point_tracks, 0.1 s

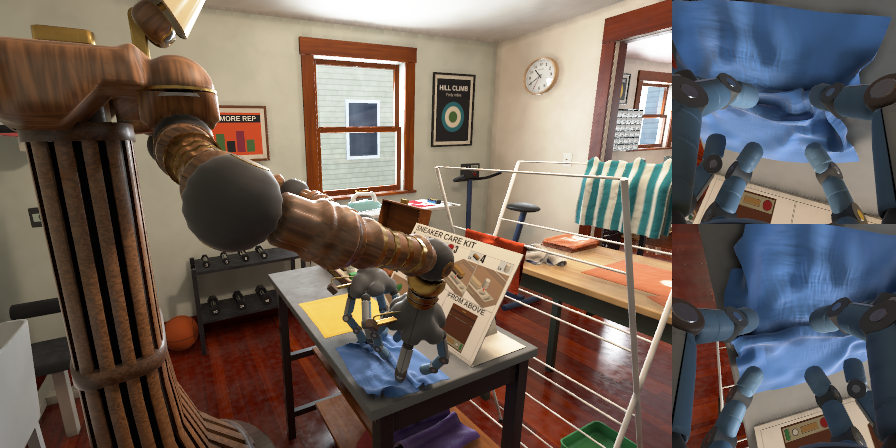R 158 314 804, -9 87 48, 38 -42 83, 71, tips 0 -45 179, 45 0 179, 0 45 179, -45 0 179. L 112 291 906, 15 99 -5, -91 16 38, 71, tips 0 45 178, 45 0 179, 0 -45 179, -46 0 179. Base. Camera 539, -3 -97 -22
0: (414.0, 320.7, 0.746)
1: (399.3, 374.4, 0.766)
2: (407.7, 345.1, 0.841)
3: (0.000, -0.045, 0.179)
4: (0.045, 0.000, 0.179)
5: (0.000, 0.045, 0.179)
6: (-0.045, 0.000, 0.179)
10: (370.8, 288.7, 0.913)
11: (361.5, 335.3, 0.924)
12: (395.1, 334.0, 0.889)
13: (0.000, 0.045, 0.178)
14: (0.045, 0.000, 0.179)
15: (0.000, -0.045, 0.179)
16: (-0.046, 0.000, 0.179)
base: (0.000, 0.000, 0.000)

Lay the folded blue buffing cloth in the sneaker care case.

0: (414.1, 326.5, 0.746)
1: (398.2, 378.5, 0.771)
2: (406.9, 348.2, 0.845)
10: (370.5, 293.3, 0.917)
11: (362.3, 340.6, 0.923)
12: (395.8, 338.3, 0.888)
13: (0.000, 0.045, 0.179)
14: (0.046, 0.000, 0.178)
15: (0.000, -0.046, 0.179)
16: (-0.046, 0.000, 0.178)
